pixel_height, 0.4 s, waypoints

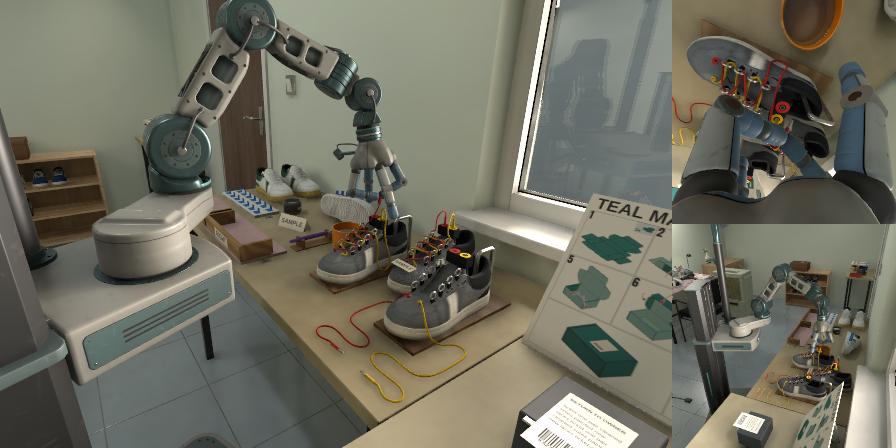R 110 287 901, 19 98 -7, 96 -17 21, 0, tips 0 -9 127, 98 0 156, 0 9 127, -97 0 156. Base. Camera 456, 0 35 94, 100 0 0

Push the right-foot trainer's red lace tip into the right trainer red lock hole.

R381204167474437487500t500503497i500500500m500493494r500500500 B500500500
